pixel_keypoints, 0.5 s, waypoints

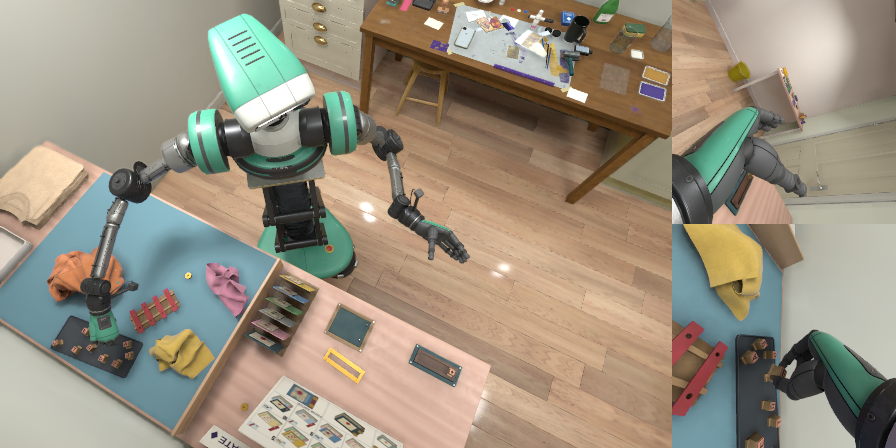R -757 386 1256, -42 58 70, 49 79 -37, 4, tips 15 33 124, 16 60 125, 7 45 63, -10 41 57, -22 41 51. L 335 96 1116, 15 82 -56, -96 -1 -28, 96, tips 15 12 123, 21 -106 124, 4 -106 125, -13 -107 122, -28 -104 102. Base. Camera 1390, -1 -41 -91

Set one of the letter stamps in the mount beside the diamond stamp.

R284617500287646494289651497t502517494i503484494m500500500r500502499l500501500 L599498500 B500500500
